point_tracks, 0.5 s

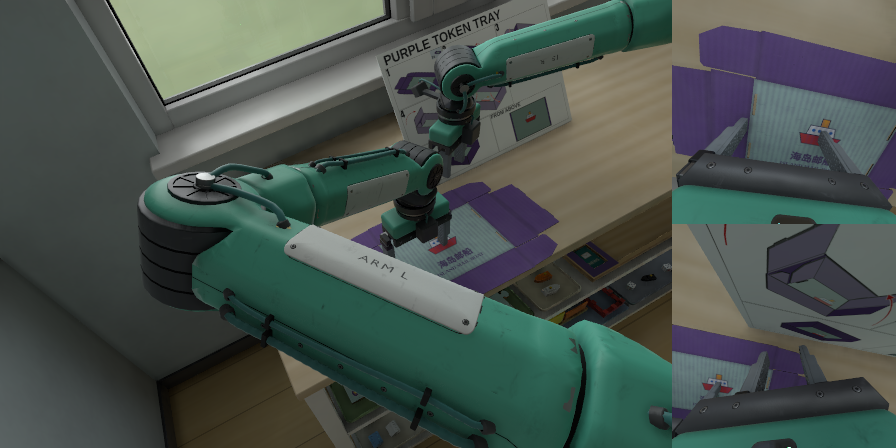R 244 -127 851, 17 63 75, 65 -65 40, 44. L 156 53 774, 18 67 72, 88 -43 18, 104. Base. Camera 633, -18 -67 -72
0: (454.3, 115.0, 0.760)
1: (443.2, 171.8, 0.838)
2: (459.6, 153.8, 0.863)
10: (413.8, 206.9, 0.688)
11: (443.5, 236.4, 0.785)
12: (388.7, 265.4, 0.763)
base: (0.000, 0.000, 0.000)

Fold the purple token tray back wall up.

0: (402.6, 144.6, 0.751)
1: (396.1, 199.3, 0.829)
2: (414.0, 180.2, 0.854)
10: (371.6, 241.4, 0.661)
11: (409.1, 267.8, 0.757)
12: (349.8, 298.2, 0.738)
